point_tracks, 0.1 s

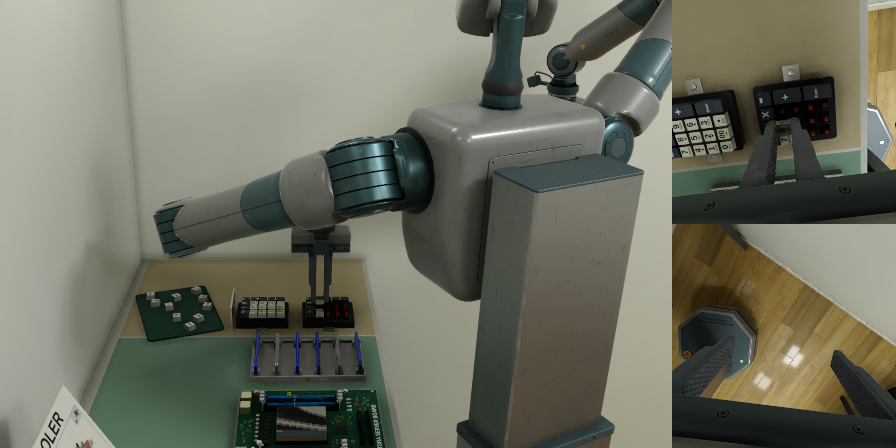R 506 -126 1830, -2 93 38, 89 -15 43, 128. L -37 164 1782, -2 92 38, 100 0 6, 18. Base. Camera 889, 2 -93 -38
0: (557.7, 119.0, 1.785)
1: (526.4, 173.0, 1.798)
2: (574.9, 165.1, 1.862)
10: (319.7, 246.9, 1.736)
11: (327.2, 294.8, 1.783)
12: (310.7, 294.9, 1.781)
base: (0.000, 0.000, 0.000)

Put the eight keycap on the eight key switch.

0: (557.7, 118.9, 1.785)
1: (526.4, 173.0, 1.798)
2: (574.9, 165.1, 1.862)
10: (319.2, 248.2, 1.736)
11: (326.2, 296.1, 1.783)
12: (310.8, 296.2, 1.781)
